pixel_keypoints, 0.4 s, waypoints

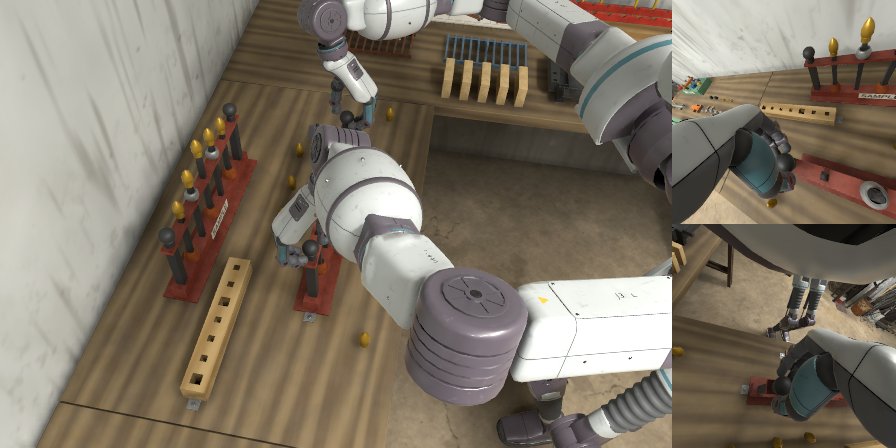R 25 -256 1458, -23 51 83, 80 59 -14, 34, tips 22 31 154, 34 85 155, 9 85 155. L -51 43 1215, 22 49 84, 81 -57 12, 33, tips 21 -31 153, 33 -85 155, 9 -85 155. Camera 1172, 0 -63 -77

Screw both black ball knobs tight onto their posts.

R525276506498332493521339505t500500500i500500500m500500500 L469493493476510507471552493t500500500i500500500
